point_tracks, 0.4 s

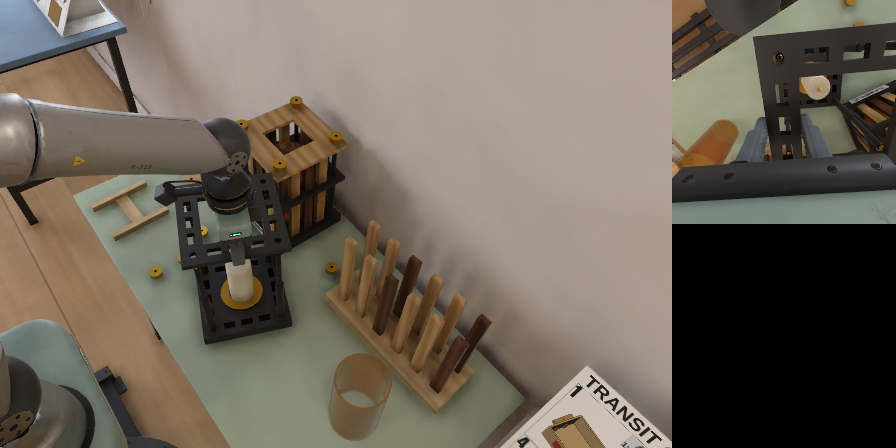R -165 39 847, -6 62 78, -26 -76 59, 37. Base. Camera 985, 6 -62 -78
0: (228.1, 198.4, 0.753)
1: (237.9, 260.4, 0.830)
2: (232.8, 232.9, 0.864)
base: (0.000, 0.000, 0.000)

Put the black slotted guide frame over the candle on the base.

0: (229.1, 207.5, 0.770)
1: (238.4, 264.7, 0.850)
2: (234.0, 242.0, 0.878)
